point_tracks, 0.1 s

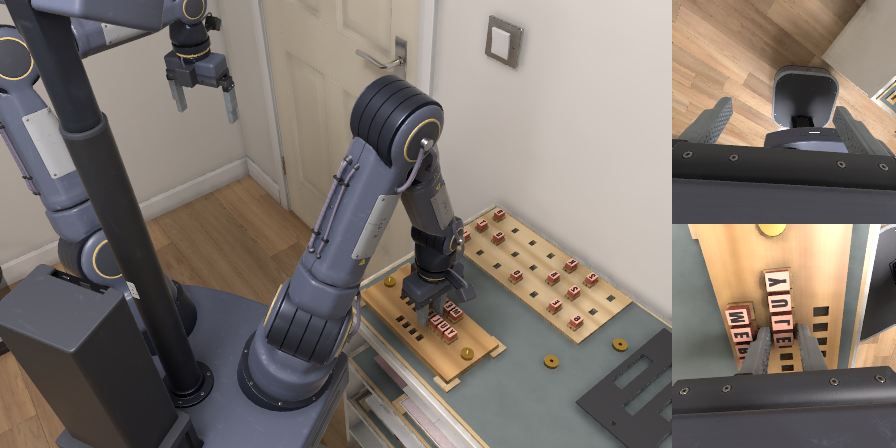R 181 173 1169, 5 73 68, -81 43 -40, 29. L -258 -227 1214, 5 73 68, 91 25 -33, 110. Base. Camera 984, -5 -73 -68
0: (432.8, 270.7, 1.087)
1: (438.7, 306.6, 1.179)
2: (419.7, 319.1, 1.159)
10: (193.1, 54.2, 1.132)
11: (233.6, 115.4, 1.192)
12: (179.0, 103.5, 1.236)
base: (0.000, 0.000, 0.000)

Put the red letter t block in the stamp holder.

0: (433.9, 261.0, 1.074)
1: (439.8, 298.0, 1.165)
2: (420.6, 310.5, 1.146)
10: (193.2, 54.2, 1.132)
11: (233.7, 115.4, 1.193)
12: (179.0, 103.5, 1.236)
